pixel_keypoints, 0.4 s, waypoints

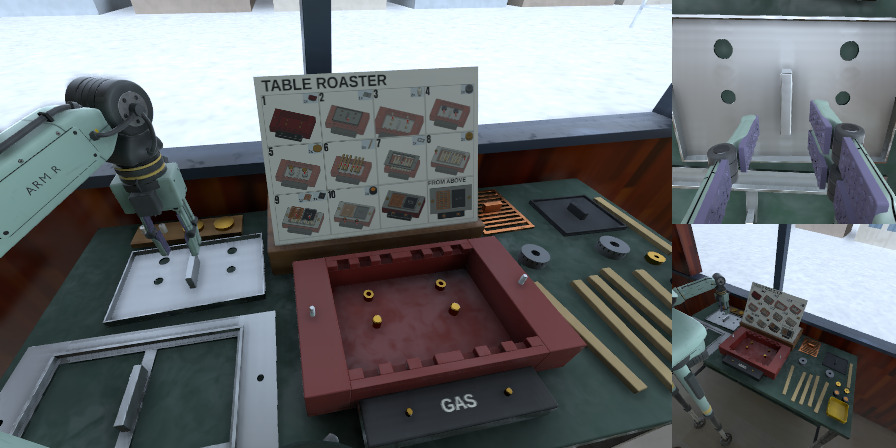R -288 35 542, 0 76 65, 97 -15 17, 41. Base. Camera 477, 0 -76 -65

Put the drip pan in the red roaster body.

R334493594340566582372558580 B500500500
